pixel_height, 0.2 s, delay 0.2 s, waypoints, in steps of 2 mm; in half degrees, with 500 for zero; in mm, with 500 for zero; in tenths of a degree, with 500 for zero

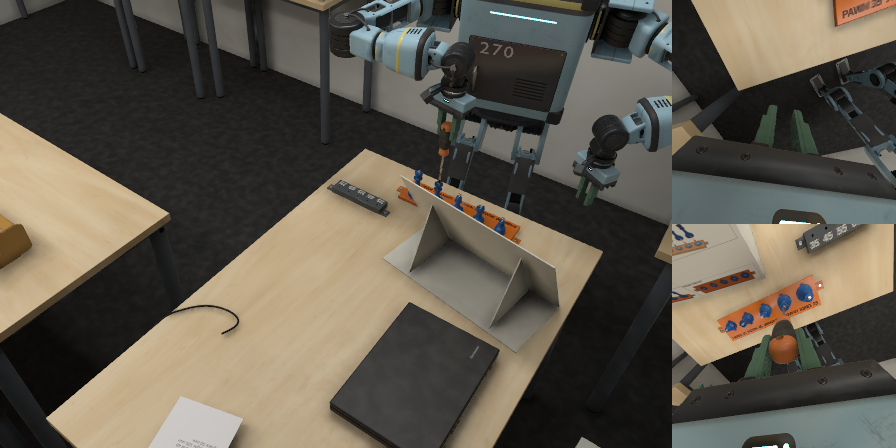R 300 898 1303, 0 100 -1, -68 1 73, 32. L 674 1033 1196, 0 100 1, -39 -1 92, 21. Base. Camera 1898, 0 69 73, 100 0 0

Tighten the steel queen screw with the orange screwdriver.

R446133498500603499468 L583197432500499500500 B500500500
